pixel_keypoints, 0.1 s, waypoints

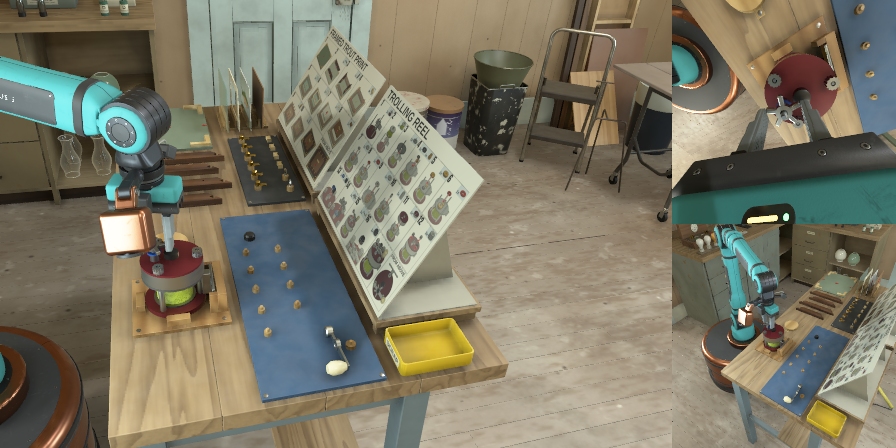R -313 31 1040, -5 84 55, 100 4 3, 46. Camera 742, 6 -84 -54

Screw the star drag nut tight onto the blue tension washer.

R310434501304520510330533491
